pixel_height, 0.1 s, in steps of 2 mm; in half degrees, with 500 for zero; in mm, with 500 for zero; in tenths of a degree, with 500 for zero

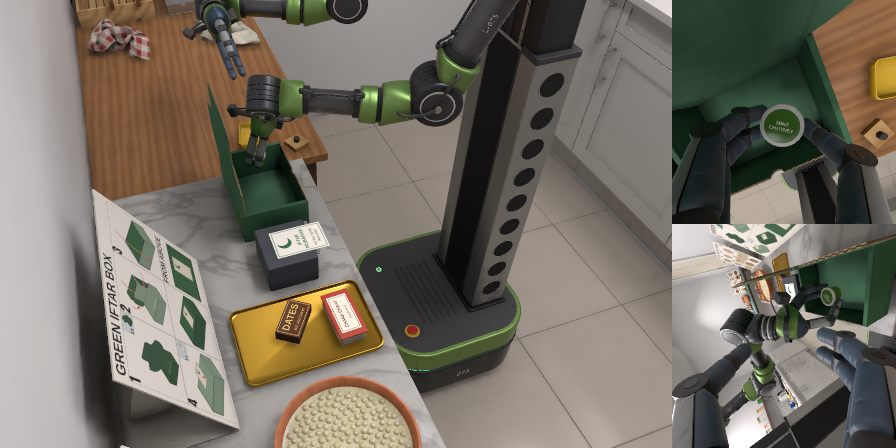R -231 718 1217, 37 44 -82, 1 88 47, 71, tips 0 -45 145, 12 44 146, -12 43 146. L -183 903 1109, -24 97 4, 18 0 98, 32, tips 0 24 144, 12 -25 146, -12 -24 146. Base. Camera 1837, 0 72 70, 100 0 0

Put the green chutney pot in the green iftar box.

R233061559500500500501t500500500i500500500m500500500 L258165452500500500485t500488496i500513497m500511497 B500500500
